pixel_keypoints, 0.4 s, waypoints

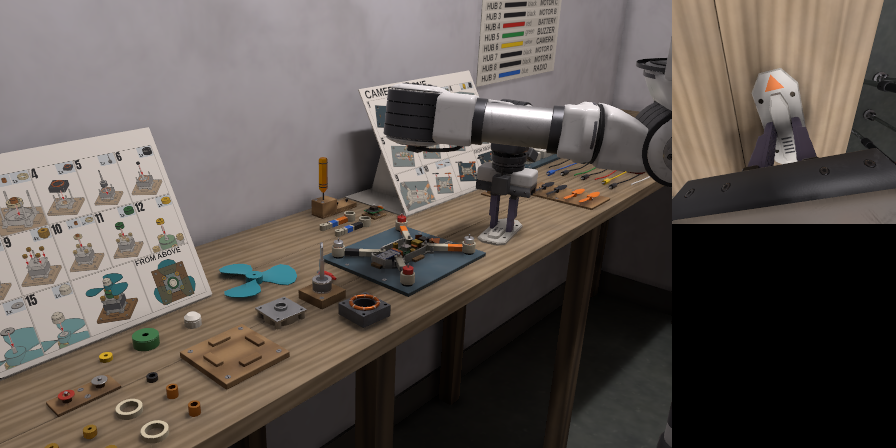R 344 0 1336, 0 93 37, 85 20 -50, 23. Base. Camera 504, 0 -93 -36

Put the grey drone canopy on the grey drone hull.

R666377480653461479671465481 B500500500
